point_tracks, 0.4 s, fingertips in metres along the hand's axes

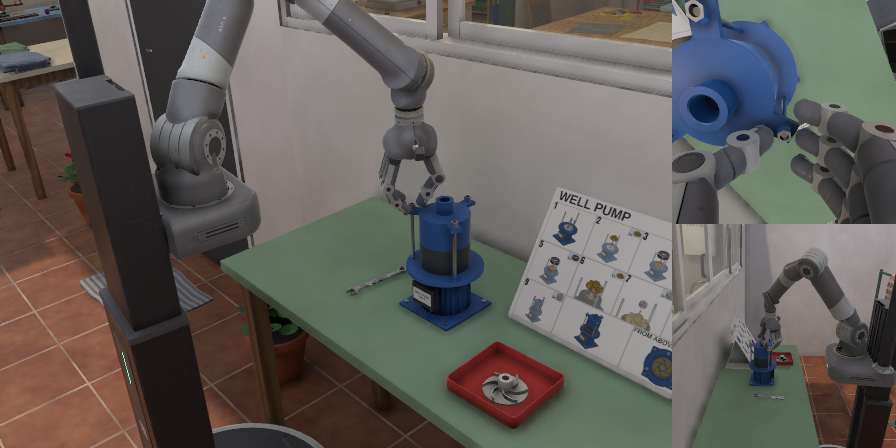R 163 -55 1468, 8 89 45, -100 10 -2, 20, tips 0 -22 175, 30 17 177, 0 21 179, -30 19 177. Camera 891, -8 -89 -45
0: (409.1, 145.2, 1.414)
1: (419.8, 196.6, 1.468)
2: (401.4, 198.3, 1.468)
3 thumb: (0.000, -0.022, 0.175)
4 index: (0.030, 0.017, 0.177)
5 middle: (0.000, 0.021, 0.179)
6 ring: (-0.030, 0.019, 0.177)

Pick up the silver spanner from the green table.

0: (409.1, 144.3, 1.413)
1: (420.4, 195.7, 1.468)
2: (400.9, 197.6, 1.467)
3 thumb: (0.000, -0.024, 0.176)
4 index: (0.030, 0.021, 0.178)
5 middle: (0.000, 0.022, 0.179)
6 ring: (-0.030, 0.021, 0.179)
